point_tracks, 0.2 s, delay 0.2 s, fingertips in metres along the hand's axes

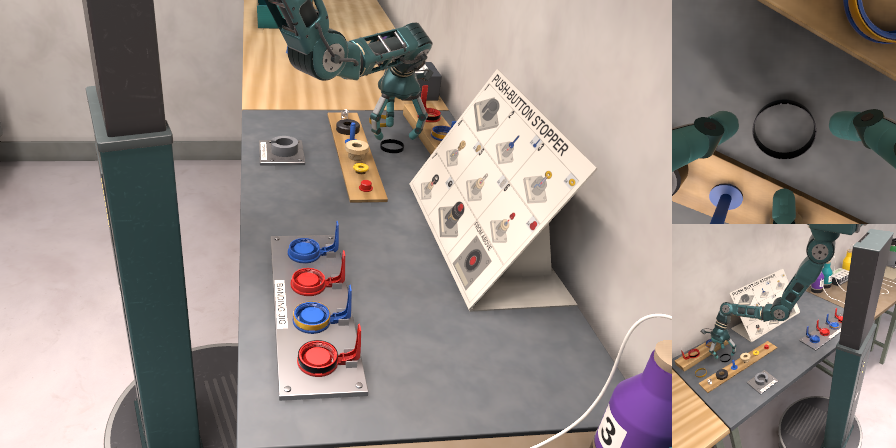R 139 -226 1536, -5 84 54, 15 54 -83, 74, tips 0 -45 152, 39 23 152, -39 23 152. Base. Camera 1486, 5 -84 -54
0: (398.6, 80.3, 1.471)
1: (389.0, 120.5, 1.575)
2: (397.8, 136.9, 1.497)
3 thumb: (0.000, -0.045, 0.152)
4 index: (0.039, 0.023, 0.152)
5 middle: (-0.039, 0.023, 0.152)
base: (0.000, 0.000, 0.000)

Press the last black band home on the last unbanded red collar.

0: (396.7, 94.1, 1.487)
1: (387.7, 133.5, 1.588)
2: (395.6, 149.2, 1.515)
3 thumb: (0.000, -0.042, 0.152)
4 index: (0.035, 0.021, 0.152)
5 middle: (-0.035, 0.020, 0.152)
